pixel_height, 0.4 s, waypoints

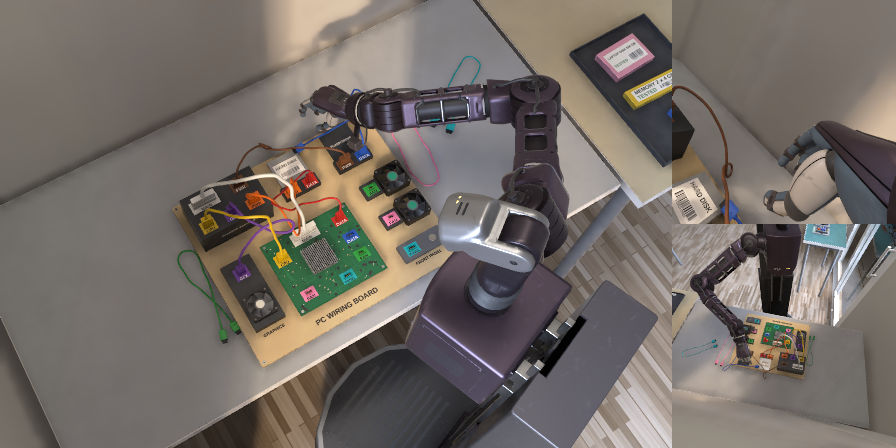R 2 1450 861, -39 92 5, -74 -34 58, 18, tips 11 18 104, 14 60 106, 5 37 62, -8 34 55, -18 33 50. Base. Camera 1583, 3 92 40, 100 -3 0

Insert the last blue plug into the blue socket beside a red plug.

R305125087452511527498t501501501i499499500m500500500r500500500l500500500 B500500500
